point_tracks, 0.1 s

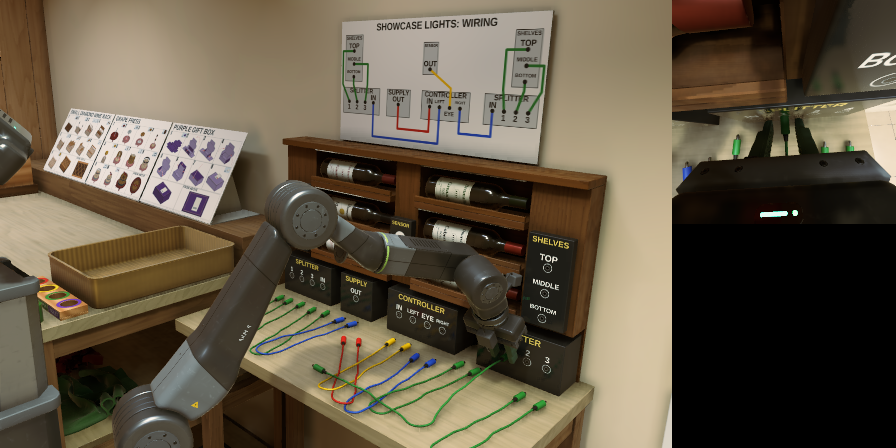R 350 270 1227, 35 72 59, 72 19 -66, 30. Base. Camera 1414, 1 -97 -26
0: (491.3, 316.1, 1.156)
1: (491.7, 348.2, 1.244)
2: (513.7, 356.4, 1.210)
base: (0.000, 0.000, 0.000)

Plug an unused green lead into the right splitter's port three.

0: (491.2, 314.2, 1.153)
1: (491.6, 346.5, 1.240)
2: (513.6, 354.7, 1.207)
